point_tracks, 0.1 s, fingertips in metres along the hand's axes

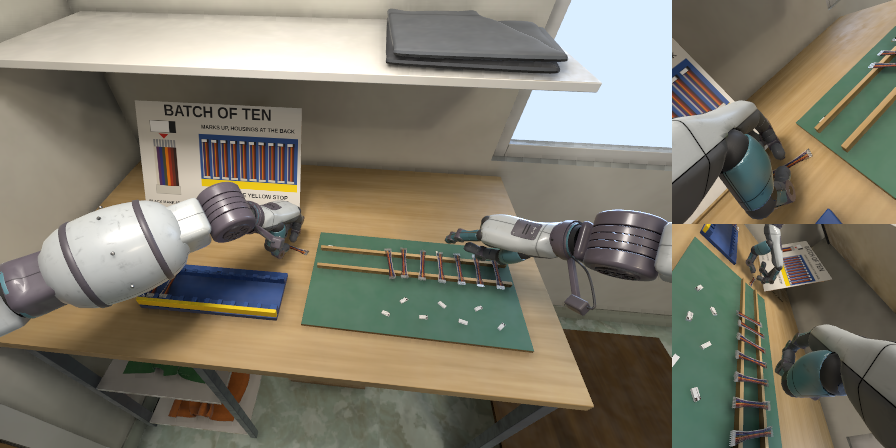R 323 60 692, 10 34 94, -80 -53 27, 0, tips 44 96 117, 40 136 149, 7 50 80. L -117 51 799, 3 66 75, -42 69 -58, 3, tips 24 -41 133, 27 -75 135, 9 -54 92. Base. Head 0 46. Camera 630, 0 -70 -72
0: (509.1, 233.9, 0.580)
1: (490.7, 253.6, 0.690)
2: (482.0, 248.4, 0.695)
3 thumb: (0.044, 0.096, 0.117)
4 index: (0.040, 0.136, 0.149)
5 middle: (0.007, 0.050, 0.080)
10: (279.6, 210.5, 0.709)
11: (285.1, 247.3, 0.792)
12: (289.8, 240.5, 0.806)
13 thumb: (0.024, -0.041, 0.133)
14 index: (0.027, -0.075, 0.135)
15 middle: (0.009, -0.054, 0.092)
base: (0.000, 0.000, 0.000)
head: (-0.001, 0.798)

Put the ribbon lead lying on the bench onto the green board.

0: (509.0, 233.9, 0.579)
1: (490.6, 253.6, 0.689)
2: (481.9, 248.4, 0.695)
10: (281.1, 213.4, 0.712)
11: (286.4, 249.1, 0.798)
12: (290.8, 242.1, 0.811)
13 thumb: (0.024, -0.042, 0.133)
15 middle: (0.008, -0.054, 0.093)
